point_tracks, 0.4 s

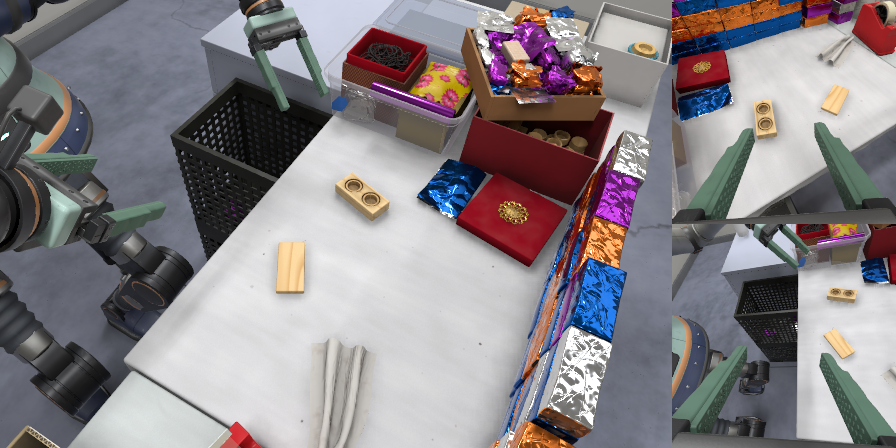R -229 -39 538, 17 -16 97, 83 55 -6, 80. L -55 -211 838, 41 91 8, -81 40 -43, 66. Camera 1440, 4 -62 -79
0: (32.5, 199.2, 0.421)
1: (79.9, 160.1, 0.541)
2: (156.3, 212.3, 0.535)
10: (271.0, 26.0, 0.829)
11: (279.4, 102.5, 0.819)
12: (323.2, 87.0, 0.856)

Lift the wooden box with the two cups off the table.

0: (32.8, 199.4, 0.421)
1: (79.9, 160.1, 0.541)
2: (156.4, 212.3, 0.535)
10: (297.7, 57.7, 0.835)
11: (311.9, 134.7, 0.841)
12: (349.6, 113.8, 0.880)
